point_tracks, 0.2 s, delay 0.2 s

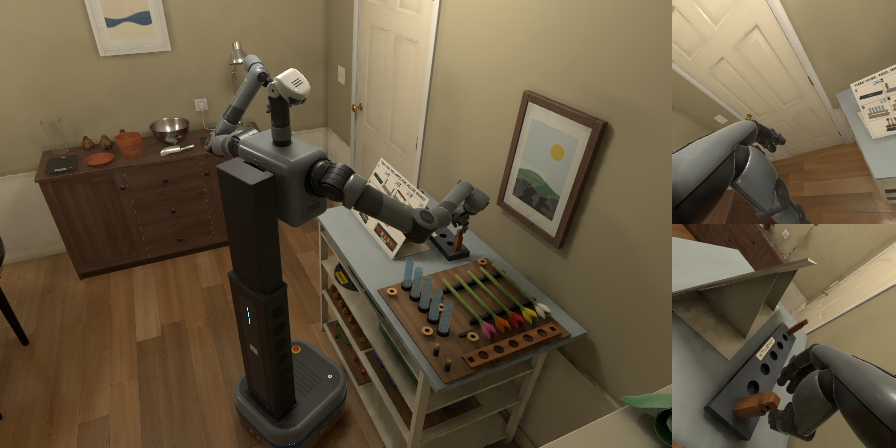R 513 12 1829, 22 76 61, -34 -53 78, 32, tips 17 23 123, 26 71 124, 6 71 124, -13 40 66. L -254 -519 1966, 0 83 56, -68 41 -61, 96, tips 17 13 122, 29 -106 123, 6 -107 125, -18 -107 121. Base. Camera 1186, 0 -83 -56
0: (458.1, 203.1, 1.756)
1: (463.0, 229.4, 1.809)
2: (456.0, 222.6, 1.849)
3: (0.017, 0.023, 0.123)
4: (0.026, 0.071, 0.124)
5: (0.006, 0.071, 0.124)
6: (-0.013, 0.040, 0.066)
10: (275.8, 78.5, 1.898)
11: (267.7, 109.2, 1.930)
12: (287.4, 102.7, 2.001)
13: (0.017, 0.013, 0.122)
14: (0.029, -0.106, 0.123)
15: (0.006, -0.107, 0.125)
16: (-0.018, -0.107, 0.121)
base: (0.000, 0.000, 0.000)

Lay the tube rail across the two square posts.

0: (458.9, 199.5, 1.747)
1: (463.8, 226.1, 1.800)
2: (456.7, 219.3, 1.840)
3: (0.017, 0.022, 0.123)
5: (0.006, 0.070, 0.124)
10: (275.9, 78.5, 1.898)
11: (267.7, 109.2, 1.930)
12: (287.5, 102.7, 2.001)
